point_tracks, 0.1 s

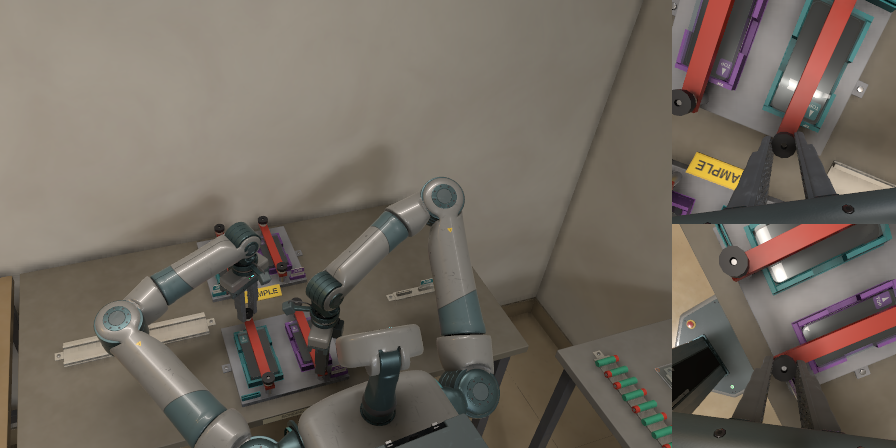R -34 346 1605, -5 76 65, 22 -62 75, 29. L -236 234 1719, -5 76 65, -63 49 -61, 29. Base. Camera 1379, 5 -76 -65
0: (322.7, 330.9, 1.527)
1: (318.8, 370.3, 1.587)
2: (323.5, 354.8, 1.623)
10: (244.2, 279.8, 1.640)
11: (239.6, 316.7, 1.704)
12: (252.7, 306.2, 1.734)
base: (0.000, 0.000, 0.000)

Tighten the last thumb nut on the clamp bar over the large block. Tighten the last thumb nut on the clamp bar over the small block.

0: (322.0, 331.0, 1.527)
1: (317.2, 364.8, 1.600)
2: (323.4, 360.7, 1.610)
10: (244.8, 279.8, 1.640)
11: (242.7, 312.1, 1.716)
12: (250.2, 311.0, 1.720)
